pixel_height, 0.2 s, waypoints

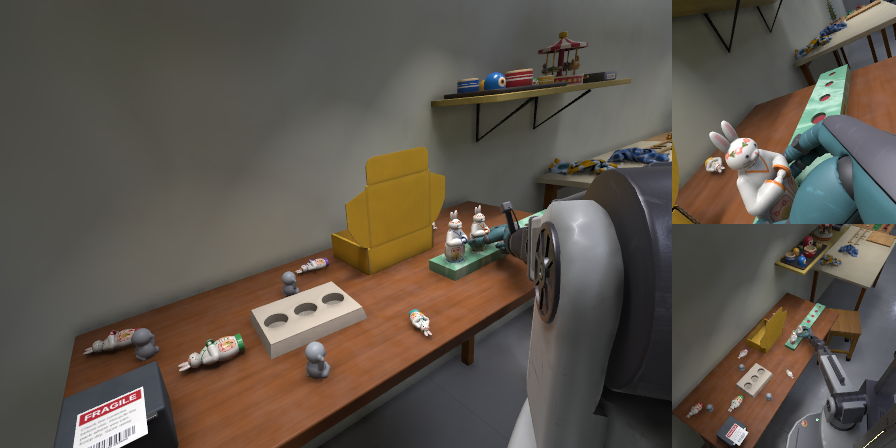R 341 358 813, -55 39 74, 81 3 59, 48, tips 15 13 123, 24 75 123, 6 75 124, -8 29 64, -17 31 56. Base. Camera 415, -3 33 94, 99 10 0

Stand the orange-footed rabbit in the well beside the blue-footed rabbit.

R480237057500500500503t500497500i500504500m500503500r499500500l501500500 B500500500
